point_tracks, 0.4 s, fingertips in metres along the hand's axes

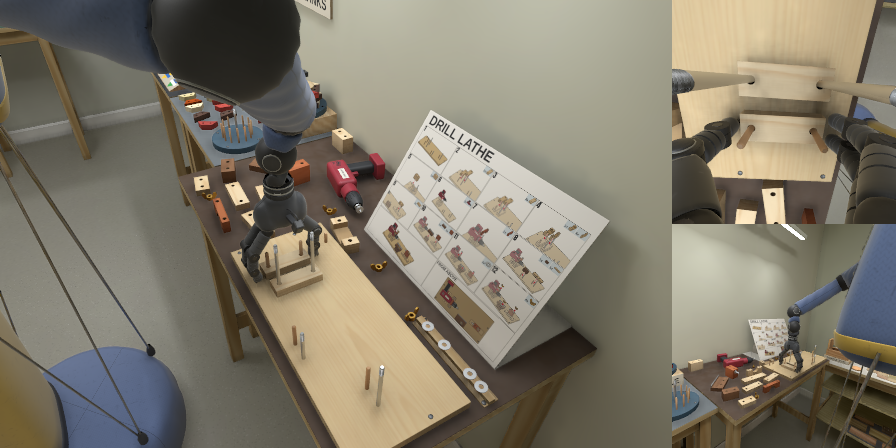R -114 77 1035, -1 79 62, -87 29 -39, 117, tips 0 -71 177, 15 68 178, -15 69 178. Base. Camera 749, 0 -78 -63
0: (279.7, 214.7, 0.961)
1: (310.9, 248.5, 1.062)
2: (253.3, 268.7, 1.008)
3 thumb: (0.000, -0.071, 0.177)
4 index: (0.015, 0.068, 0.178)
5 middle: (-0.015, 0.069, 0.178)
base: (0.000, 0.000, 0.000)

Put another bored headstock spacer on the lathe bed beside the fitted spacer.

0: (279.2, 212.1, 0.956)
1: (309.7, 246.6, 1.057)
2: (253.6, 266.3, 1.004)
3 thumb: (0.000, -0.067, 0.176)
4 index: (0.015, 0.067, 0.177)
5 middle: (-0.015, 0.066, 0.177)
